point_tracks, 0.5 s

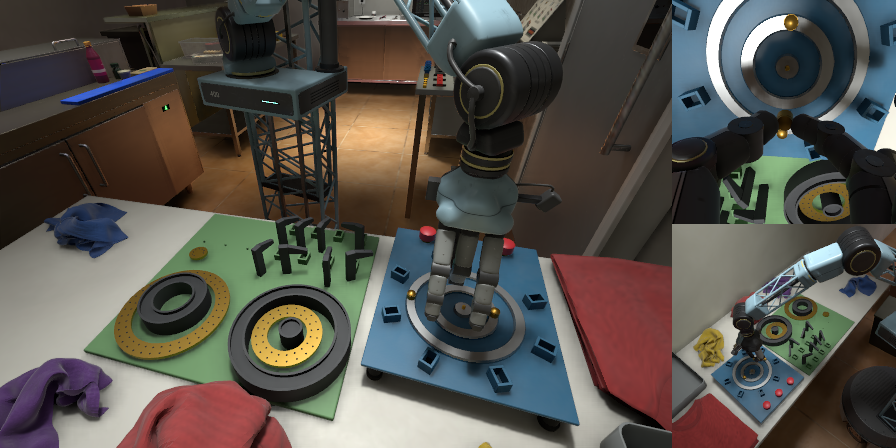R 194 66 532, 3 79 61, -28 59 -75, 10, tips 0 -17 176, 30 99 175, 0 16 178, -30 99 174. Camera 533, -3 -80 -60
0: (471.9, 202.6, 0.458)
1: (454.9, 257.7, 0.543)
2: (454.8, 270.3, 0.521)
3: (0.000, -0.017, 0.176)
4: (0.030, 0.099, 0.175)
5: (0.000, 0.016, 0.178)
6: (-0.030, 0.099, 0.174)

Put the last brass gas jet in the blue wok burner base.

0: (484.5, 238.9, 0.484)
1: (467.0, 288.7, 0.564)
2: (467.0, 297.5, 0.549)
3: (0.000, -0.010, 0.173)
4: (0.030, 0.094, 0.176)
5: (0.000, 0.006, 0.174)
6: (-0.030, 0.094, 0.176)
